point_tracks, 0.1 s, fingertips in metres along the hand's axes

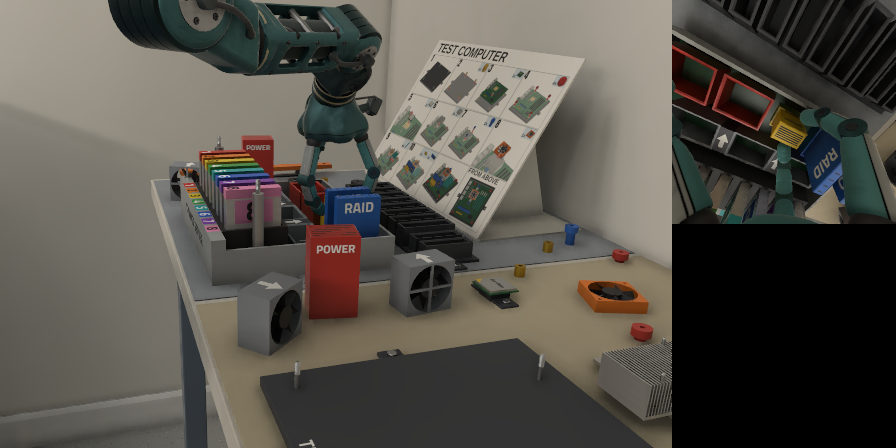R -1 -37 969, 3 93 38, 32 35 -88, 102, tips 0 -116 131, 27 15 153, -27 15 153. Base. Camera 331, 3 -95 -32
0: (331.6, 115.9, 0.923)
1: (321.3, 185.1, 1.022)
2: (348.3, 211.7, 0.915)
3 thumb: (0.000, -0.116, 0.131)
4 index: (0.027, 0.015, 0.153)
5 middle: (-0.027, 0.015, 0.153)
base: (0.000, 0.000, 0.000)

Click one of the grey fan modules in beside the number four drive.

0: (332.2, 98.5, 0.915)
1: (321.8, 169.9, 1.014)
2: (349.2, 195.0, 0.907)
3 thumb: (0.000, -0.116, 0.132)
5 middle: (-0.027, 0.016, 0.153)
